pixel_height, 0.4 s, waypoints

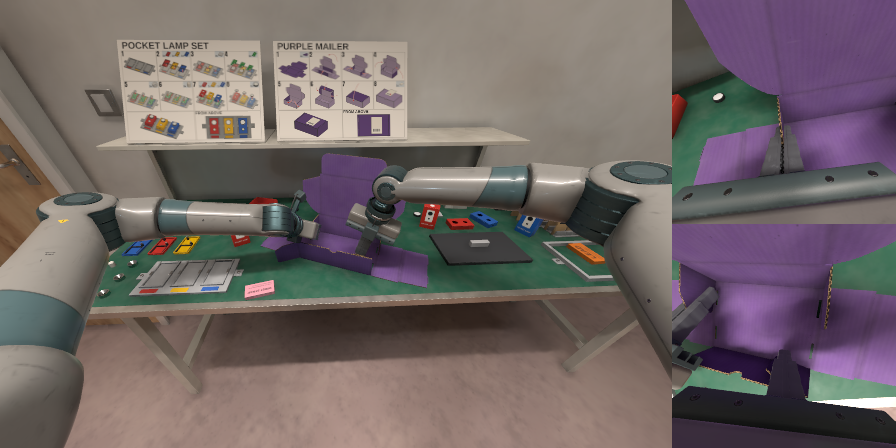R 63 459 485, -23 97 12, 91 25 -33, 0. L -74 473 633, 28 66 70, 93 0 -37, 2. Base. Camera 493, 0 57 82, 100 0 0

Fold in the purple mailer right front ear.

R371244075503501499501 L314236001496500501498 B500500500
